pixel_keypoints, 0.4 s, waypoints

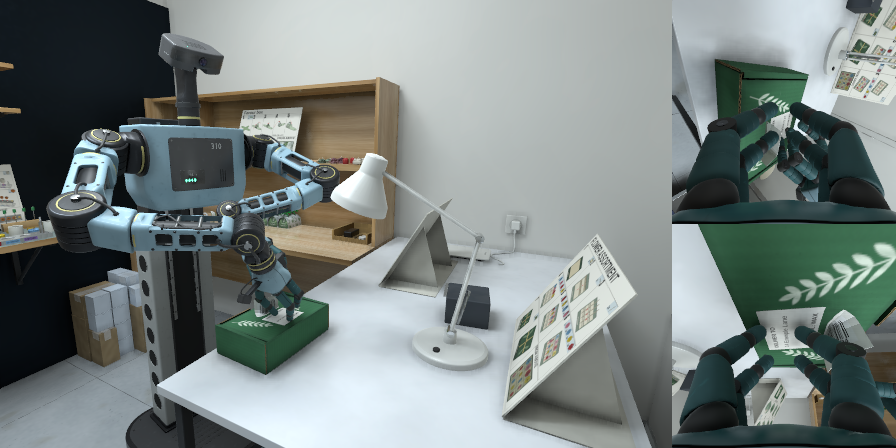R -120 195 857, 25 79 56, -84 -11 53, 28, tips 19 -26 132, 19 19 131, -19 19 131, -19 -20 131. L -154 139 957, 63 73 -24, 65 -68 -34, 11, tips 18 13 131, 19 -14 131, -19 -14 131, -19 13 131. Base. Camera 1212, 1 -98 -21

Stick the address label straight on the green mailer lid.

R438554526455623505441617500t499505499i500501500m500500500r500499500 L424529507451580509446587510t500500500i500500500m500500501r500500501 B500500500
